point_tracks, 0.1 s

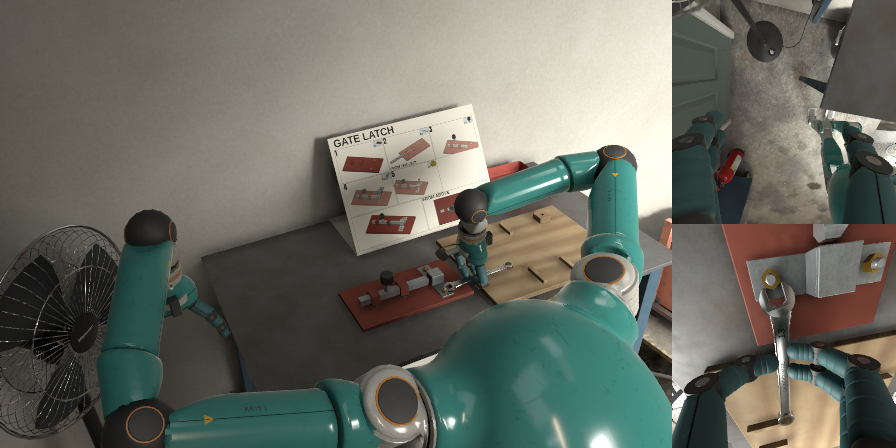R 316 126 1430, 16 69 70, -32 -64 70, 7, tips 0 -14 130, 12 11 131, -12 11 131. L -259 209 1046, 7 83 55, 86 -33 40, 126, tips 0 75 145, 12 -74 147, -12 -74 147. Base. Camera 942, -7 -83 -55
0: (471.2, 242.5, 1.346)
1: (474.3, 281.5, 1.421)
2: (468.7, 273.2, 1.440)
3: (0.000, -0.014, 0.130)
4: (0.012, 0.011, 0.131)
5: (-0.012, 0.011, 0.131)
10: (166.3, 291.8, 0.979)
11: (221.8, 329.1, 1.075)
12: (139.3, 364.6, 1.017)
13: (0.000, 0.075, 0.145)
14: (0.012, -0.074, 0.147)
15: (-0.012, -0.074, 0.147)
base: (0.000, 0.000, 0.000)

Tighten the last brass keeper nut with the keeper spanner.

0: (469.3, 243.0, 1.344)
1: (471.8, 280.9, 1.421)
2: (467.7, 274.8, 1.435)
3: (0.000, -0.005, 0.124)
4: (0.012, 0.002, 0.127)
5: (-0.012, 0.001, 0.125)
10: (166.0, 292.1, 0.979)
11: (221.6, 329.3, 1.074)
12: (139.0, 364.9, 1.017)
